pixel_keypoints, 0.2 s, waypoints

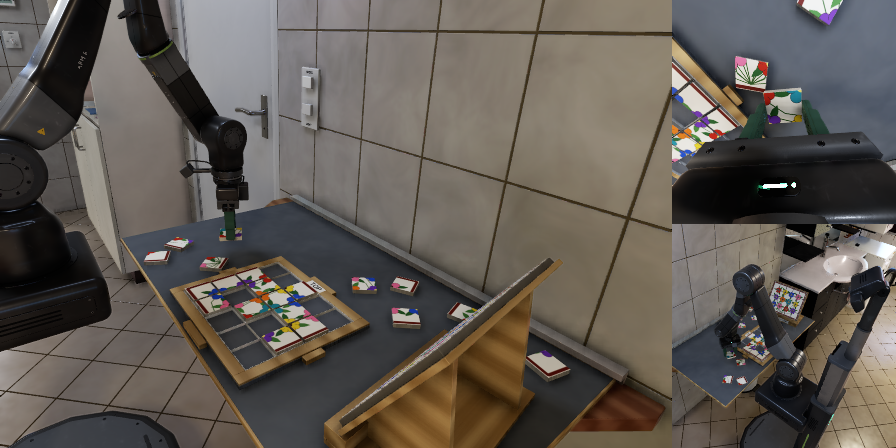R -250 12 1001, -4 91 40, -20 -40 89, 51. Base. Camera 500, 4 -92 -40

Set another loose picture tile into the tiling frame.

R398447447397531449403512448 B500500500
